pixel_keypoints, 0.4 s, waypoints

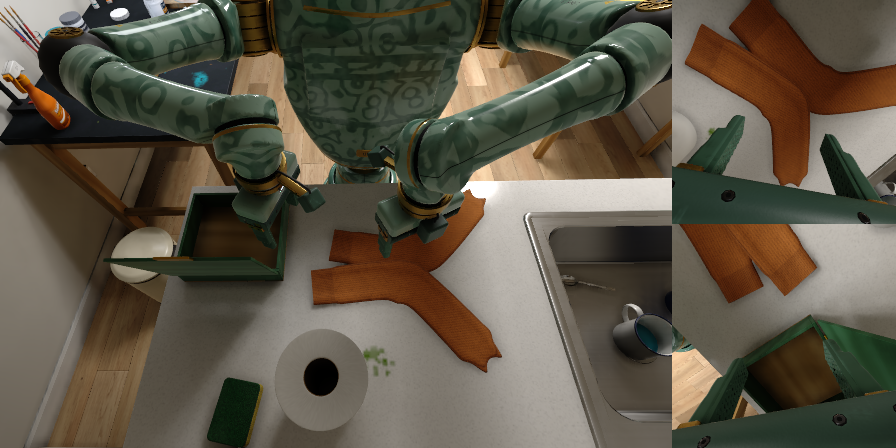R -93 -7 565, 4 48 88, -37 82 -43, 78. L 119 24 549, 5 48 88, 90 -40 17, 78. Base. Camera 662, -3 -50 -87

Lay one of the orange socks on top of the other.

R460455543479484527462539547 L633537485623555497597607482 B500500500
